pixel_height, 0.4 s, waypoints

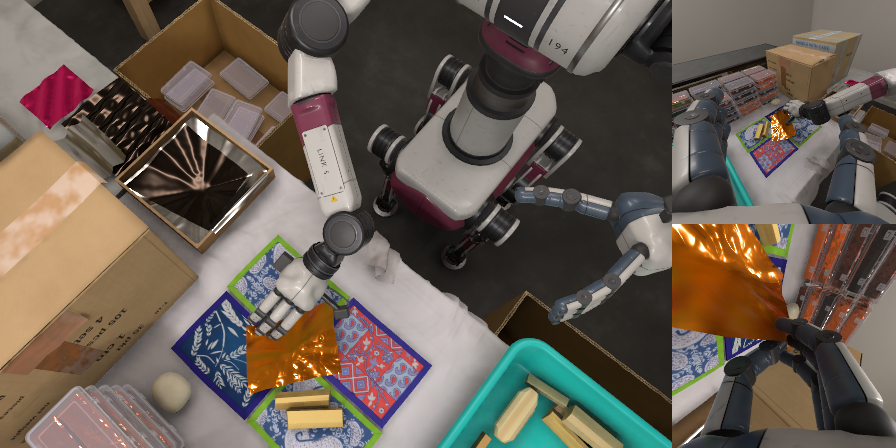R -119 872 138, -62 55 -55, -14 -77 -62, 0, tips 0 -5 146, 23 0 145, 0 10 149, -23 -1 145. L 253 553 175, -97 22 -13, -11 11 99, 126, tips 0 76 145, 23 -74 147, 0 -74 147, -23 -74 147. Camera 995, 1 94 35, 100 -1 0

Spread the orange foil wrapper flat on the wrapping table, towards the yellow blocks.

R264310058498507493500t500508497i500500500m500490496r500500499 L546249441
